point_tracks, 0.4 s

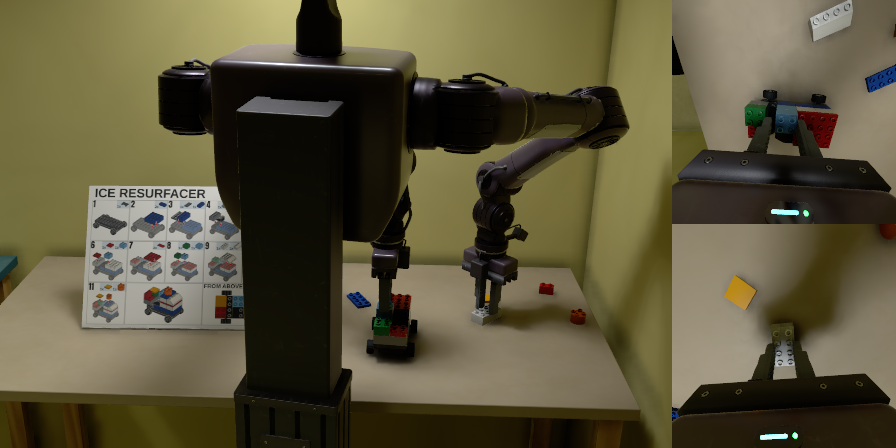R 321 174 1816, 0 93 36, 66 27 -70, 25. L 97 151 1679, 0 93 36, 14 -36 92, 35. Base. Camera 852, 0 -93 -36
0: (489.6, 252.9, 1.773)
1: (477.7, 301.2, 1.832)
2: (494.2, 308.4, 1.801)
10: (385.7, 243.4, 1.635)
11: (385.4, 293.7, 1.704)
12: (382.9, 306.0, 1.654)
base: (0.000, 0.000, 0.000)

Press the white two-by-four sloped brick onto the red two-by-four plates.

0: (489.4, 249.6, 1.769)
1: (481.9, 300.0, 1.819)
2: (489.3, 303.2, 1.806)
10: (382.4, 230.2, 1.630)
11: (385.3, 277.3, 1.717)
12: (376.2, 297.5, 1.631)
